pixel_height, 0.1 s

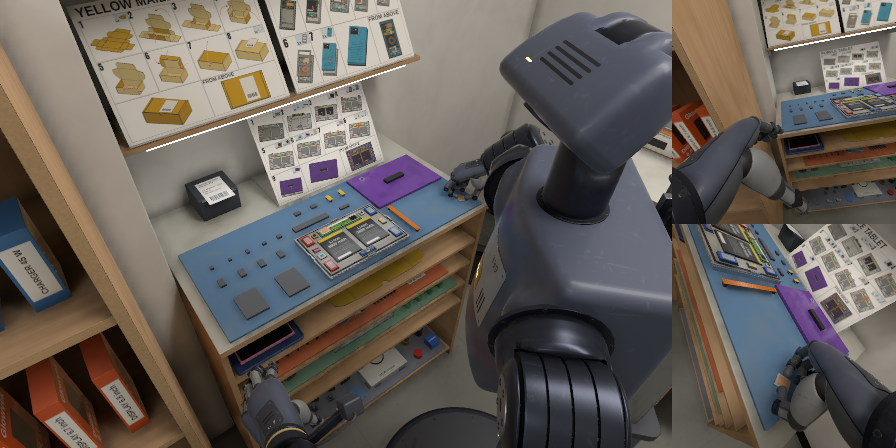R 340 813 1027, 0 100 0, -95 0 32, 6, tips 18 31 106, 18 61 108, 6 44 70, -10 40 61, -21 40 56. L -93 672 354, 16 83 53, 71 27 -64, 96, tips 15 12 123, 21 -106 124, 4 -106 125, -13 -107 122, -28 -104 102. Camera 817, -2 66 75, 100 4 0

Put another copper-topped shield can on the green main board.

R460198004500500500494t500504498i501495498m500500498r500500498l501500499 L292394145500500500500
